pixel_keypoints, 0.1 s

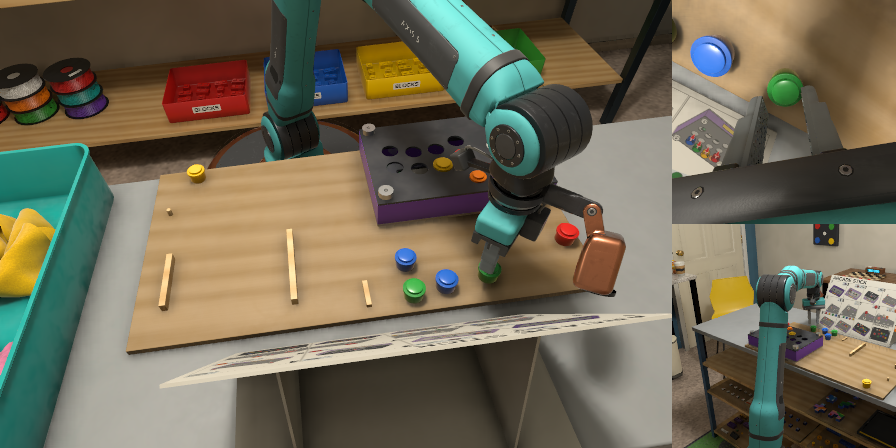R 230 46 662, 5 65 75, 60 -63 50, 30. Camera 610, -6 -66 -75

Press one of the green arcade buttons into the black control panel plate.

R675464508
